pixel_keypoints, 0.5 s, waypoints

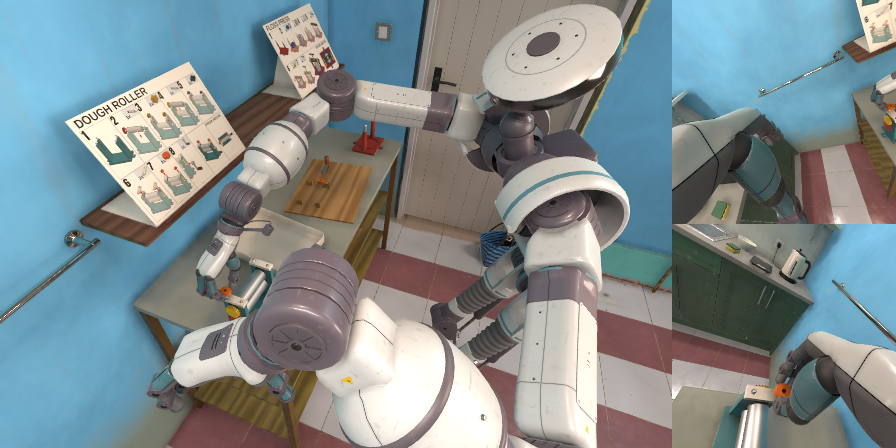R -299 176 1000, 0 75 66, -66 50 -56, 20, tips 21 36 153, 33 76 154, 8 77 154. L -140 225 500, 0 75 67, 100 1 -1, 119, tips 21 14 152, 30 -130 154, 6 -130 154. Base. Camera 1796, 0 -75 -67

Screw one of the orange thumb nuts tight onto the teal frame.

R380553504394595497385600511t500509498i499496499m501495498 L376678498447748499345746499 B500500500
